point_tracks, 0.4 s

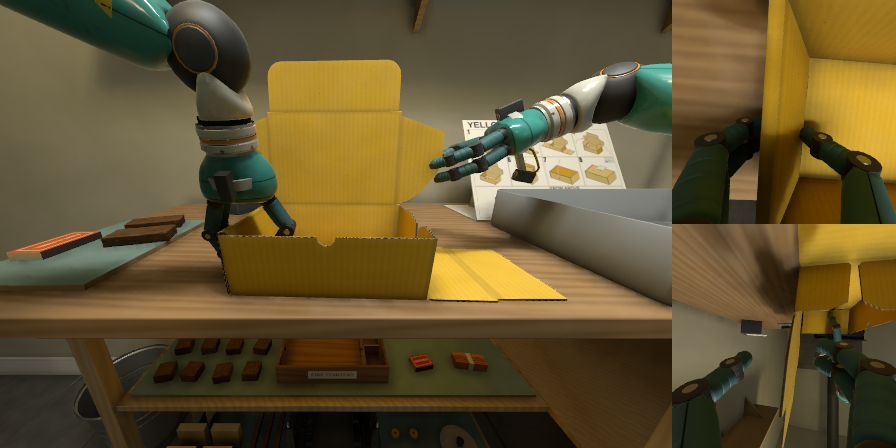R 174 -101 386, -89 33 32, -19 38 -91, 70, tips 0 -44 146, 12 43 147, -12 42 147. L -119 41 332, 0 85 53, 100 1 -1, 30, tips 0 25 144, 12 -21 146, -12 -23 146. Base. Head 0 17. Camera 169, 0 -96 -30
0: (515.5, 131.9, 0.348)
1: (430.6, 160.9, 0.427)
2: (442.3, 168.3, 0.346)
3: (0.000, -0.044, 0.146)
4: (0.012, 0.043, 0.147)
5: (-0.012, 0.042, 0.147)
10: (236.6, 172.2, 0.269)
11: (271.7, 250.8, 0.332)
12: (238.2, 250.3, 0.333)
13: (0.000, 0.025, 0.144)
14: (0.012, -0.021, 0.146)
15: (-0.012, -0.023, 0.146)
base: (0.000, 0.000, 0.000)
head: (-0.002, 0.300)

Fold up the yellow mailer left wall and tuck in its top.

0: (545.5, 122.5, 0.339)
1: (450.3, 155.9, 0.446)
2: (477.0, 161.8, 0.312)
3: (0.000, -0.076, 0.145)
4: (0.012, 0.073, 0.146)
5: (-0.012, 0.074, 0.146)
10: (237.1, 175.5, 0.271)
11: (264.5, 253.2, 0.333)
12: (246.0, 252.9, 0.334)
13: (0.000, 0.015, 0.143)
14: (0.012, -0.009, 0.144)
15: (-0.012, -0.014, 0.145)
